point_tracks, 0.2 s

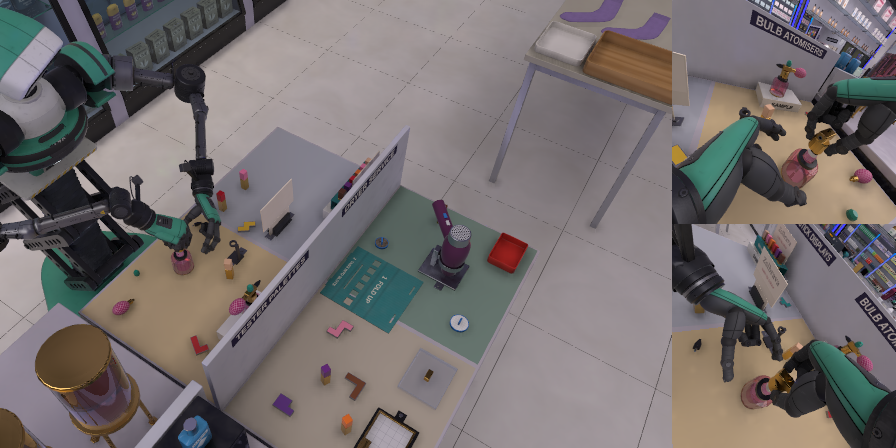R -429 58 1591, -4 63 78, 100 -2 7, 11, tips 17 28 124, 16 64 125, 6 45 62, -10 43 56, -22 41 51. L -407 47 1652, -49 87 -8, -84 -44 32, 88, tips 15 5 125, 23 -98 126, 6 -98 125, -10 -40 66, -21 -39 60. Base. Camera 1397, 3 -63 -78
0: (169.4, 216.4, 1.497)
1: (171.7, 244.5, 1.590)
2: (183.3, 244.2, 1.592)
3: (0.017, 0.028, 0.124)
4: (0.016, 0.064, 0.125)
5: (0.006, 0.045, 0.062)
6: (-0.010, 0.043, 0.056)
7: (-0.022, 0.041, 0.051)
10: (212.6, 202.9, 1.661)
11: (176.8, 231.0, 1.669)
12: (205.7, 248.3, 1.634)
13: (0.015, 0.005, 0.125)
14: (0.023, -0.098, 0.126)
15: (0.006, -0.098, 0.125)
16: (-0.010, -0.040, 0.066)
17: (-0.021, -0.039, 0.060)
base: (0.000, 0.000, 0.000)

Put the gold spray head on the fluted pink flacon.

0: (169.3, 216.0, 1.497)
1: (173.6, 244.1, 1.590)
2: (181.1, 243.9, 1.591)
3: (0.019, 0.045, 0.120)
4: (0.018, 0.048, 0.120)
5: (0.006, 0.045, 0.063)
6: (-0.010, 0.043, 0.055)
7: (-0.021, 0.041, 0.052)
10: (213.0, 206.3, 1.663)
11: (177.3, 234.7, 1.671)
12: (206.4, 251.9, 1.636)
13: (0.015, 0.005, 0.124)
14: (0.023, -0.098, 0.125)
15: (0.006, -0.099, 0.125)
